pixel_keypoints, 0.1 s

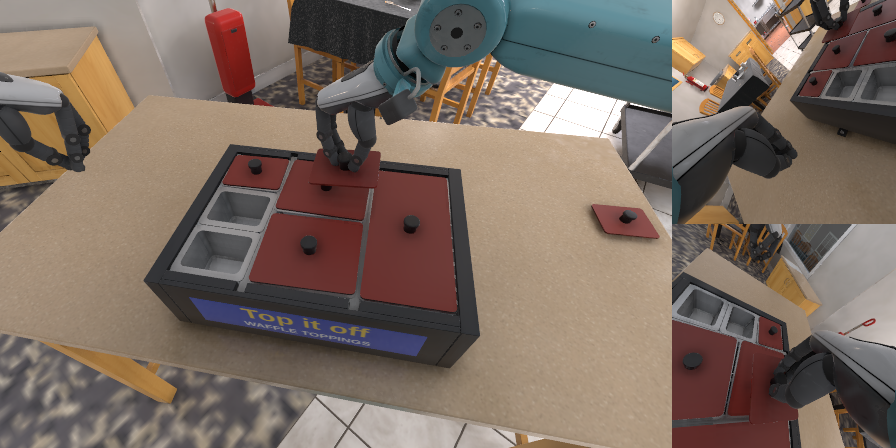R 13 -90 438, 1 64 76, -77 -49 42, 10, tips 15 32 124, 21 59 126, 4 56 125. L -350 -82 424, 0 64 77, -57 63 -53, 0, tips 10 -45 122, 22 -48 125, 4 -53 126. Base. Head 0 50. Camera 458, 0 -64 -77

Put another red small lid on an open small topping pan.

R459266471473406482463396473t502515495i499488495m501496498 L165270499230412500245400500t501500500i500501500m500502499 B500500500 E501500
